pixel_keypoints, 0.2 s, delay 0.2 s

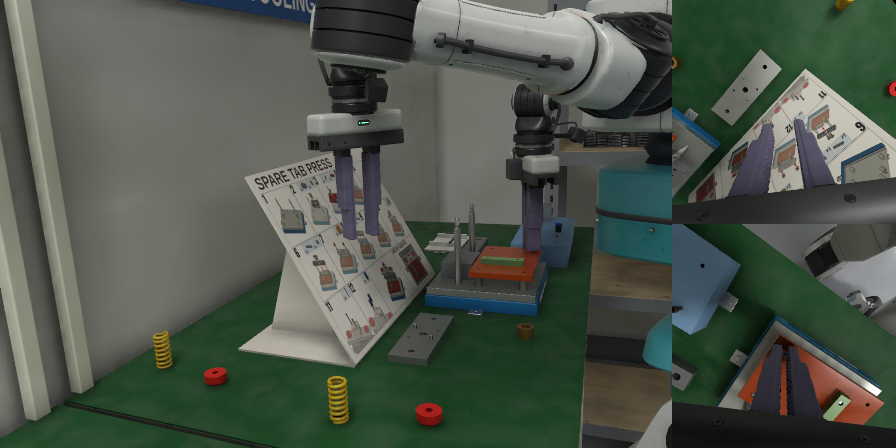R 362 36 1088, 5 97 22, 3 22 -98, 7. L 36 6 851, 6 97 22, -89 15 -43, 26. Base. Camera 370, -6 -97 -22

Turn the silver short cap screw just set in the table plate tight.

R694432500696526493691529505 L519381500 B500500500
